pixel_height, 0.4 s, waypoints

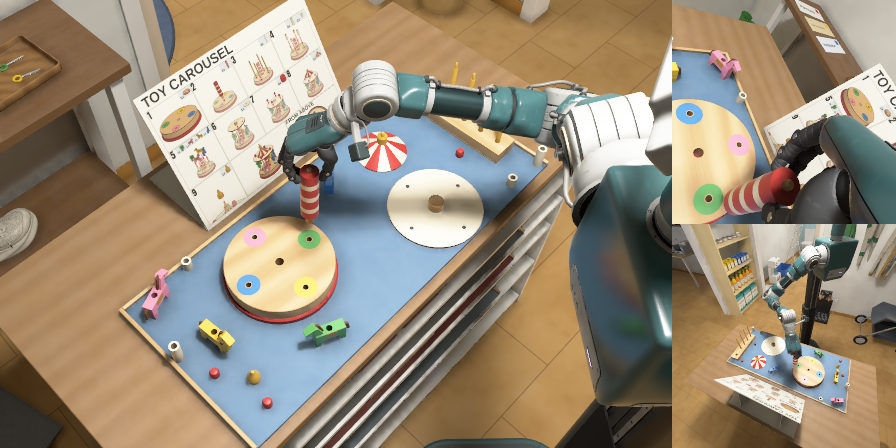R -40 981 775, 0 100 0, -100 0 7, 27, tips 15 25 124, 24 67 125, 6 66 125, -10 43 56, -22 41 51. Base. Camera 1193, 1 83 56, 100 -1 0

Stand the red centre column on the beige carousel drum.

R281210193500474500486t501516496i499491498m501492498r500499500l500500500 B500500500
